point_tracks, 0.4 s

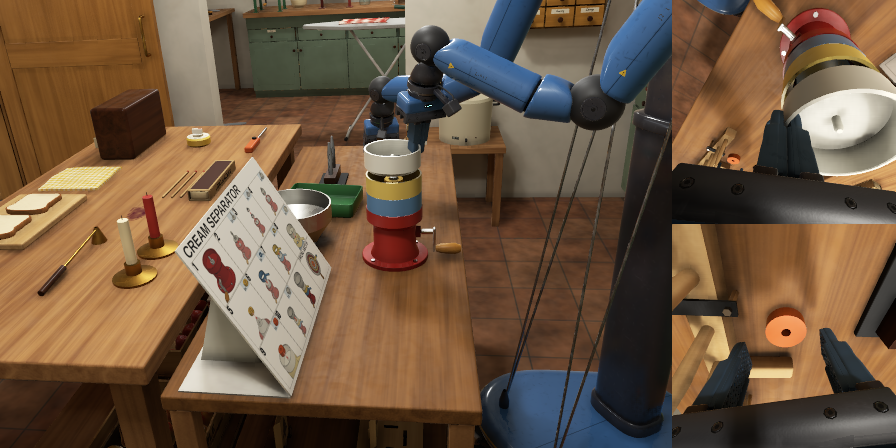R 133 -198 1824, 3 76 64, -99 11 -8, 70. L 172 -168 1310, -4 78 63, -93 20 -31, 5. Base. Camera 664, -6 -90 -42
0: (380.5, 121.7, 1.747)
1: (394.6, 155.2, 1.828)
2: (364.7, 158.2, 1.821)
10: (422.3, 93.8, 1.235)
11: (410.0, 145.7, 1.307)
12: (420.2, 143.8, 1.314)
base: (0.000, 0.000, 0.000)

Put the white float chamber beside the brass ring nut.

0: (380.3, 121.8, 1.747)
1: (394.4, 155.4, 1.828)
2: (364.6, 158.3, 1.821)
10: (423.1, 102.8, 1.243)
11: (411.8, 153.8, 1.315)
12: (420.0, 152.2, 1.322)
